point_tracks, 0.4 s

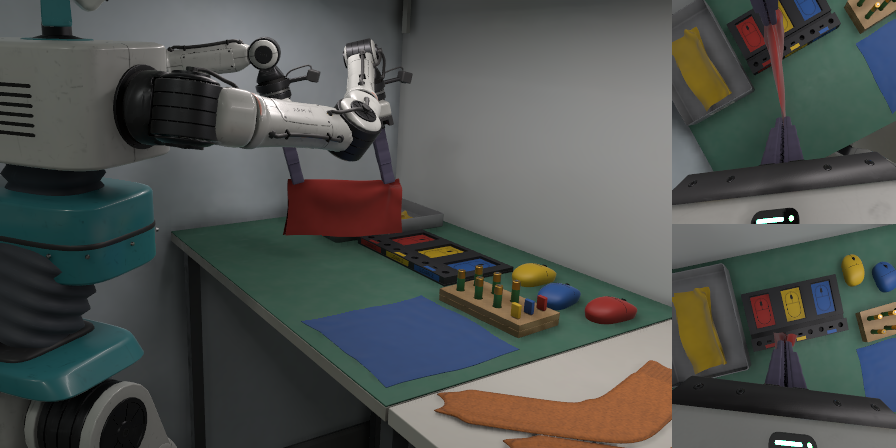R 110 -101 1460, 23 92 31, 17 27 -95, 2. L -82 -98 1425, 23 92 31, 18 27 -95, 3. Base. Camera 474, 2 -96 -27
0: (374.7, 121.5, 1.423)
1: (385.3, 174.9, 1.470)
2: (387.8, 177.0, 1.449)
10: (281.3, 120.4, 1.388)
11: (296.5, 177.3, 1.414)
12: (295.2, 175.0, 1.436)
base: (0.000, 0.000, 0.000)

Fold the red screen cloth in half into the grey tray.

0: (374.3, 121.2, 1.424)
1: (385.1, 174.7, 1.469)
2: (387.3, 176.6, 1.450)
10: (280.9, 119.9, 1.388)
11: (296.3, 176.9, 1.414)
12: (294.8, 174.4, 1.438)
base: (0.018, -0.001, -0.160)
